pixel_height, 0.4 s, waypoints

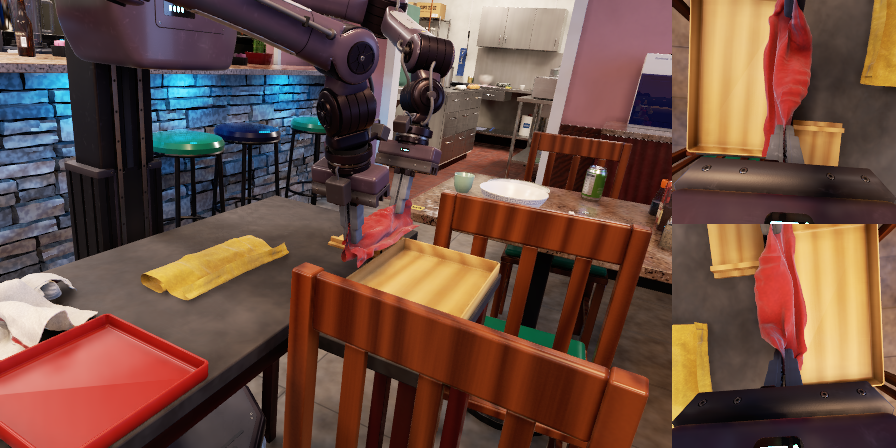R 48 271 736, 13 97 22, 86 0 -52, 3. L 136 265 885, -14 97 -22, -86 0 51, 2. Base. Camera 379, 3 33 94, 100 -8 0

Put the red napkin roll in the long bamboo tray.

R403283056500500500501 L441247061500500500501 B500500500
